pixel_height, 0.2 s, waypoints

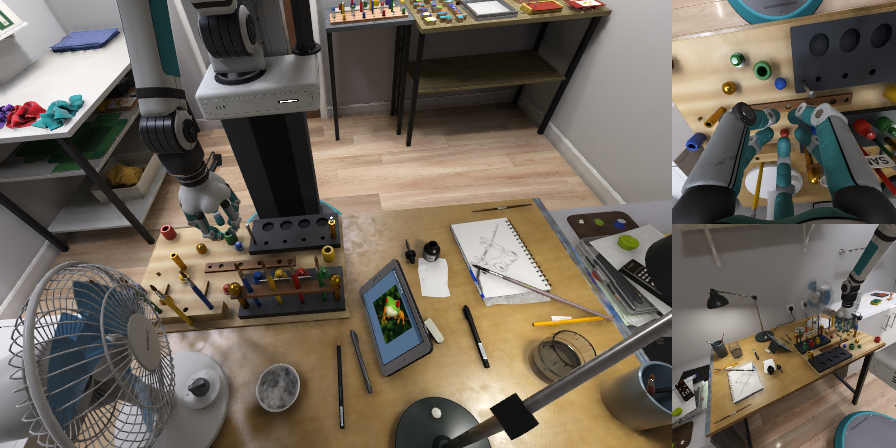R -301 531 462, 2 100 0, 53 -1 -85, 27, tips 0 -21 147, 20 -7 146, 13 18 146, -13 18 147, -21 -7 147. Base. Camera 668, -5 76 65, 100 7 0

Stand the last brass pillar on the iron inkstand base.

R200230135501514501499t500500500i500500500m500501500r499500500l500500500 B500500500
